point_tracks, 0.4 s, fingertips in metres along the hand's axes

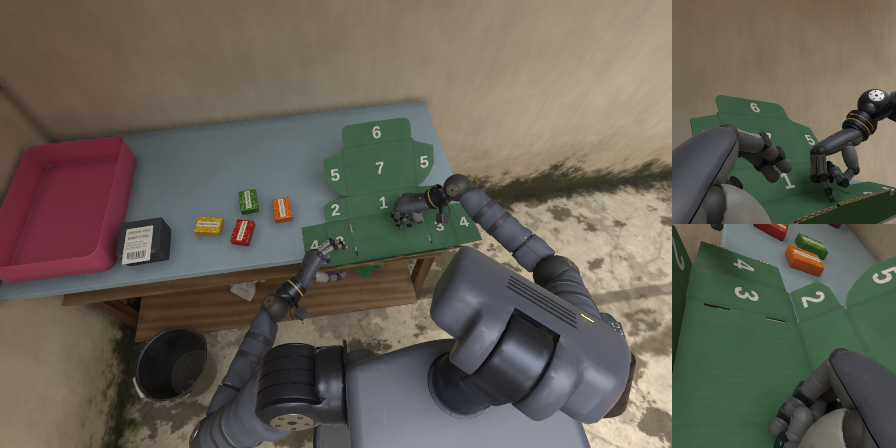R 201 6 1115, -9 63 77, -94 -30 13, 0, tips 21 44 80, 17 48 123, 6 43 74, -10 40 66, -22 39 60. L 19 102 1002, 86 -8 51, -2 98 19, 62, tips 15 -8 125, 23 -85 125, 6 -85 125, -10 -40 66, -22 -39 60. Base. Camera 972, -2 -52 -85
0: (410.1, 198.4, 1.023)
1: (403.4, 226.0, 1.114)
2: (397.1, 224.1, 1.116)
3 thumb: (0.021, 0.044, 0.080)
4 index: (0.017, 0.048, 0.123)
5 middle: (0.006, 0.043, 0.074)
6 ring: (-0.010, 0.040, 0.066)
7 little: (-0.022, 0.039, 0.060)
10: (302.6, 265.7, 0.941)
11: (341.4, 274.0, 1.010)
12: (342.2, 245.4, 0.995)
13 thumb: (0.015, -0.008, 0.125)
14 index: (0.023, -0.085, 0.125)
15 middle: (0.006, -0.085, 0.125)
16 ring: (-0.010, -0.040, 0.066)
17 little: (-0.022, -0.039, 0.060)
base: (0.000, 0.000, 0.000)

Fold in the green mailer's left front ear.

0: (409.5, 201.3, 1.034)
1: (403.4, 228.7, 1.125)
2: (397.2, 226.8, 1.128)
3 thumb: (0.021, 0.045, 0.081)
4 index: (0.015, 0.057, 0.126)
7 little: (-0.022, 0.038, 0.060)
10: (302.1, 265.2, 0.943)
11: (340.9, 273.7, 1.012)
12: (341.7, 245.1, 0.997)
14 index: (0.023, -0.086, 0.125)
15 middle: (0.006, -0.086, 0.126)
17 little: (-0.021, -0.039, 0.059)
